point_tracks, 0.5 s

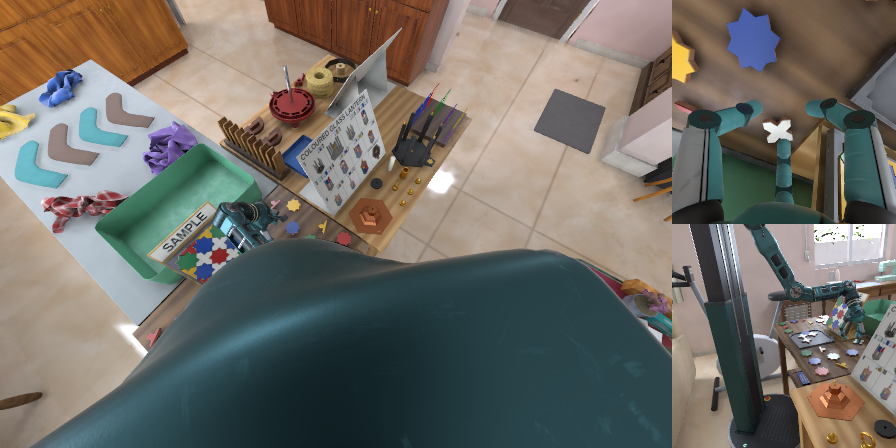R -263 22 865, 0 41 91, -58 74 -34, 60, tips 0 -38 152, 33 19 152, -33 19 153. Base. Camera 850, 0 -41 -91
0: (257.0, 214.9, 0.755)
1: (273.9, 221.2, 0.878)
2: (259.7, 236.6, 0.851)
3: (0.000, -0.038, 0.152)
4: (0.033, 0.019, 0.152)
5: (-0.033, 0.019, 0.153)
base: (0.000, 0.000, 0.000)

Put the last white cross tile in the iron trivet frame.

0: (248.6, 212.9, 0.771)
1: (267.2, 219.8, 0.892)
2: (251.4, 233.5, 0.868)
5: (-0.033, 0.020, 0.153)
